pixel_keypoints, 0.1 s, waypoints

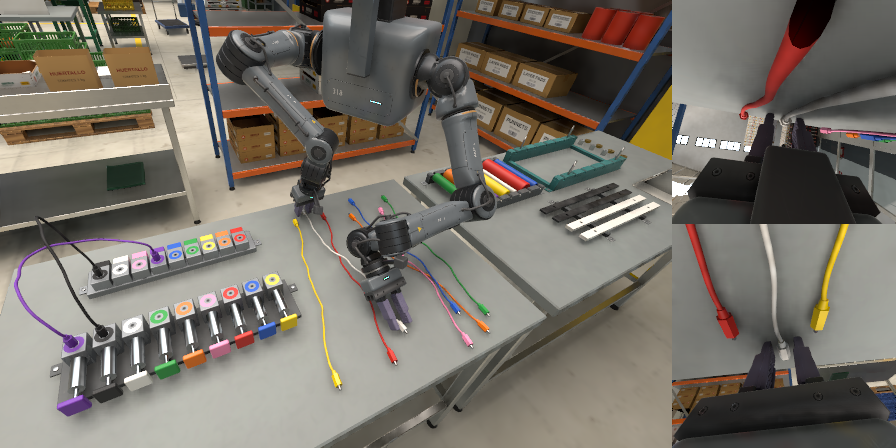R -111 -47 1059, -25 51 82, -85 30 -44, 28. L 153 233 759, 40 91 -13, 84 -31 45, 29. Base. Camera 678, 7 -76 -65

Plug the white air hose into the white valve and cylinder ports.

R472446500468477494464479506 L542575501566642494560647510 B500500500
